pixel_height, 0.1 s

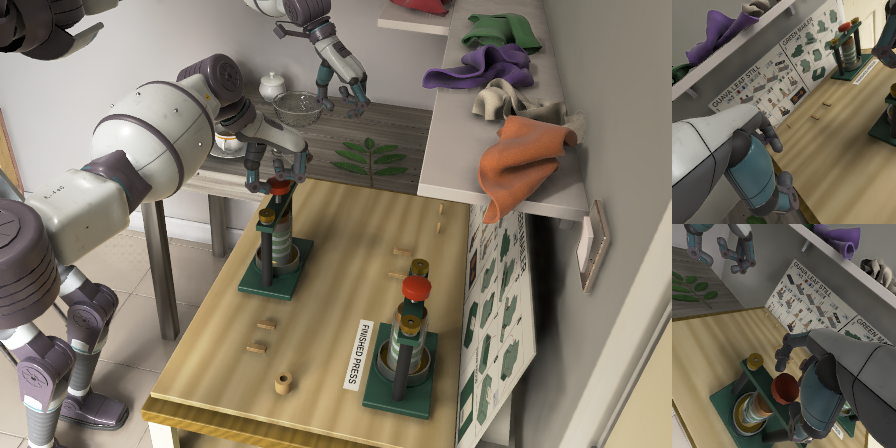R -75 628 985, -1 100 1, 97 0 22, 18, tips 2 31 133, 45 84 135, 8 56 87. L 46 610 1279, 1 100 -1, -84 1 54, 21, tips 25 -29 133, 25 -87 135, 9 -55 92. Base. Camera 841, 3 58 81, 100 -6 0

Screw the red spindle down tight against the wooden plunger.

R277186213500500500482t506510499i495490498m500500500 L340113231t500500500i501499500m500500500 B500500500
